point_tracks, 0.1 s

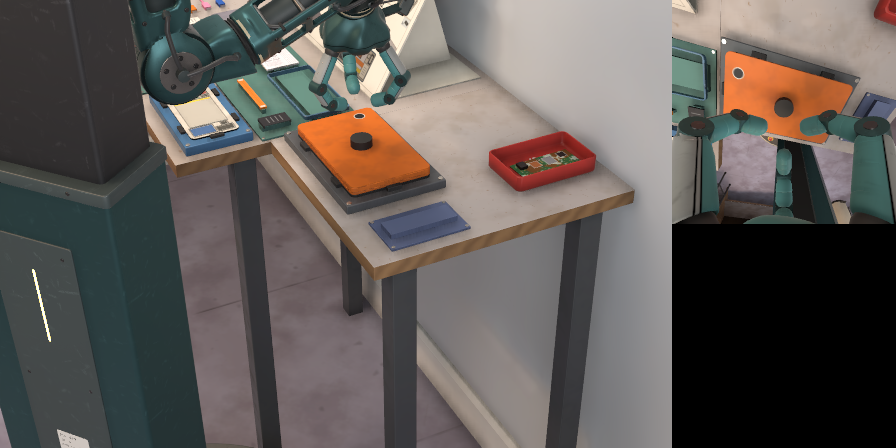R 30 -169 1567, 5 83 56, 15 55 -82, 40, tips 0 -29 136, 25 14 136, -24 14 136. Base. Camera 836, -4 -83 -56
0: (353.3, 22.8, 1.500)
1: (352.9, 92.6, 1.592)
2: (360.1, 112.4, 1.542)
3: (0.000, -0.029, 0.136)
4: (0.025, 0.014, 0.136)
5: (-0.024, 0.014, 0.136)
base: (0.000, 0.000, 0.000)

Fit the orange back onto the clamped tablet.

0: (348.2, 23.2, 1.495)
1: (347.5, 92.9, 1.588)
2: (355.0, 113.6, 1.536)
3: (0.000, -0.030, 0.137)
4: (0.026, 0.015, 0.137)
5: (-0.026, 0.015, 0.137)
